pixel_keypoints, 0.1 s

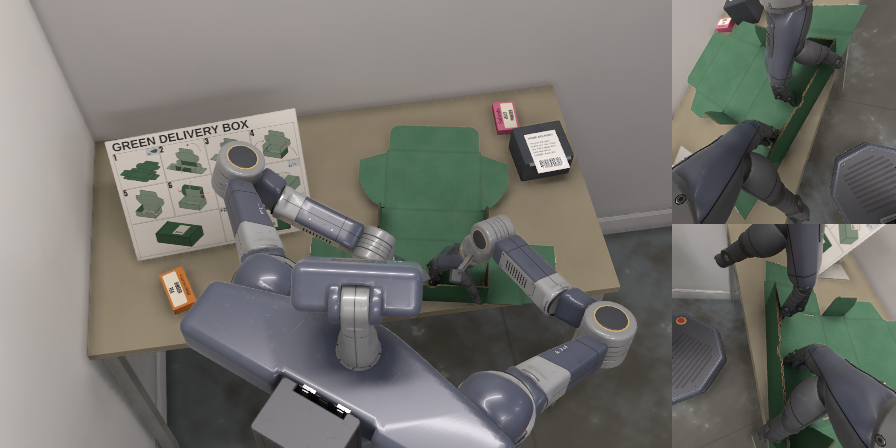R 261 144 1916, 22 72 66, -75 -31 58, 96, tips 16 -9 123, 21 106 124, 4 104 125, -12 107 121, -28 103 103. L 109 156 1875, -14 78 62, -47 49 -73, 96, tips 15 12 123, 20 -105 124, 4 -106 125, -13 -107 122, -28 -103 103. Base. Camera 2539, -5 -54 -84

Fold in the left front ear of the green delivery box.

R610542507640613504597587505t497500499i500500500m496518497r500501500l499502498 L561546499539631499562586499t500500500i502498499m500500500r500500500l500499499 B500500500
